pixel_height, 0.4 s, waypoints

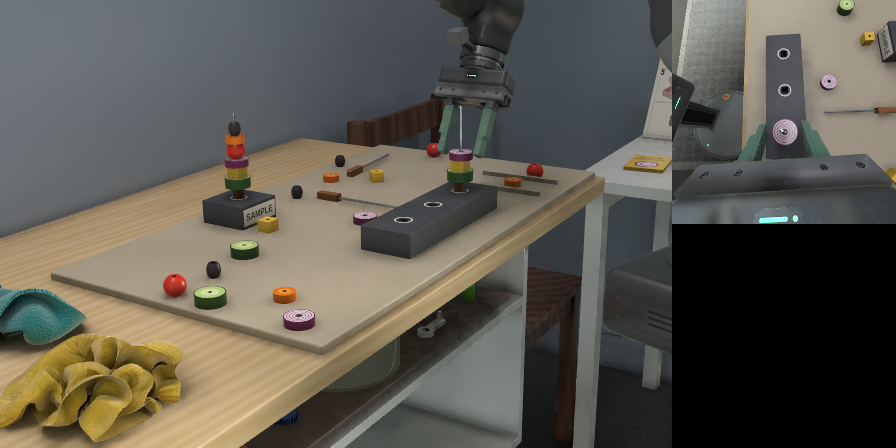R 182 344 1421, -27 87 -42, -85 0 53, 48. Base. Camera 461, -1 31 95, 100 3 0

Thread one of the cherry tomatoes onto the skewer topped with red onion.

R471132131500500500501 B500500500
